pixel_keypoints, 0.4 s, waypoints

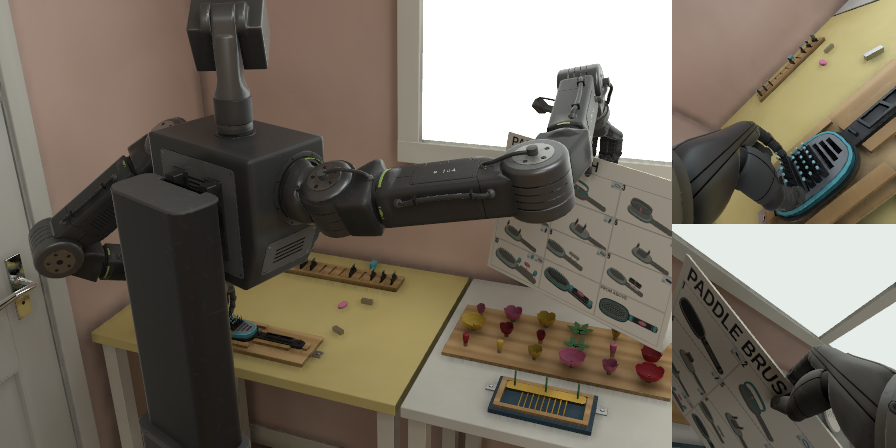R 473 -103 1379, 4 92 40, 68 -32 66, 0, tips 12 30 104, 16 42 105, 4 41 102, -11 37 102, -23 41 92. L -265 218 1779, 4 91 40, -41 38 -83, 27, tips 13 -13 104, 12 -66 105, 5 -38 52, -9 -36 47, -18 -35 42. Base. Camera 1758, -4 -92 -40

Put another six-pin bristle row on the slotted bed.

R758321500749418500754413500t500515494i500490496m500499499r501498499l500500500 L384570501386641505393631498t501484497i502515497m500500500r500500500l500500500 B500500500
